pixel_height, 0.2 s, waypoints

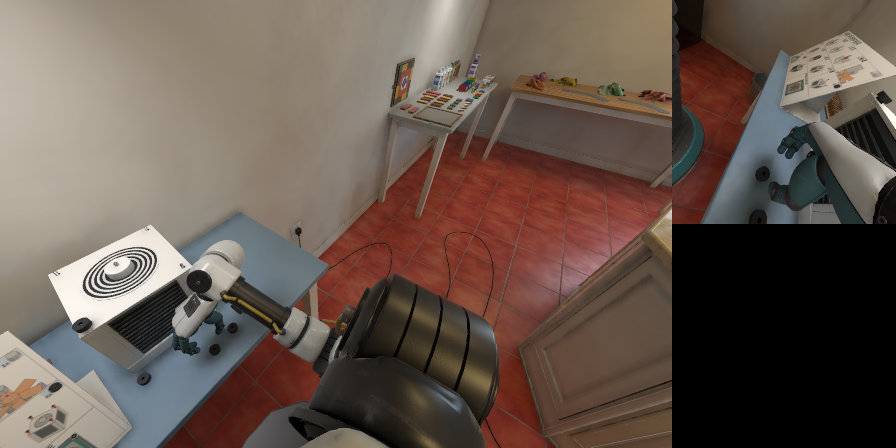R -291 626 265, 0 100 0, -74 0 -67, 41, tips 15 18 124, 24 75 125, 7 75 125, -10 40 66, -21 39 60. Base. Head -64 42. Camera 702, 2 68 73, 100 -3 0

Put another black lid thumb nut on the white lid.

R206338071500500500501t500499500i500501500m500500500r500500500l500501500 B500500500 E501500
